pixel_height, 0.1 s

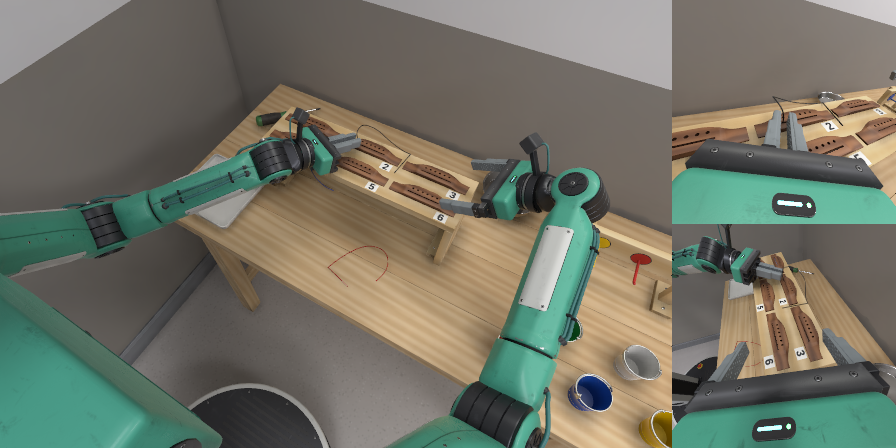R 228 625 488, -66 52 55, 63 -2 78, 110. L 18 676 659, 82 26 51, 53 1 -85, 10. Camera 871, -3 84 54, 100 3 0

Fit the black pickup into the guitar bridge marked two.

R462183247500500500501 L346142202507500504500
